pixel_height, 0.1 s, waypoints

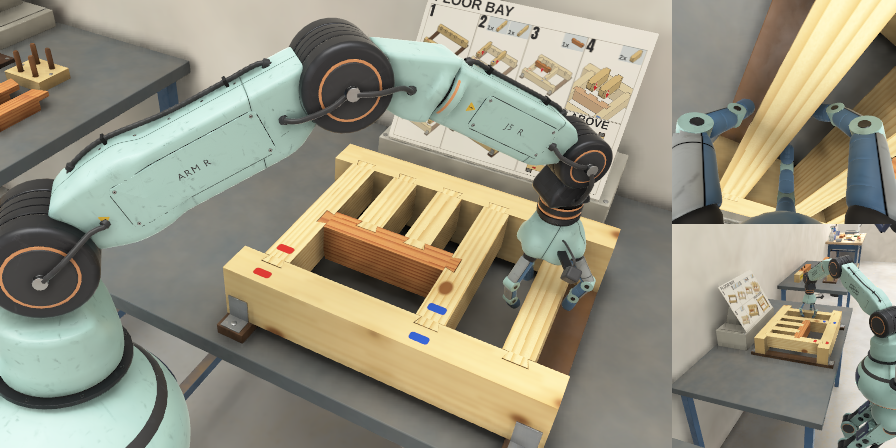R 331 715 739, 3 100 -1, -88 3 48, 70, tips 0 -46 146, 34 25 146, -34 25 146. Base. Camera 823, 2 62 78, 100 -3 0

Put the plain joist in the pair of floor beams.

R537290108500500499512t500496500i509499501m491500500 B500500500
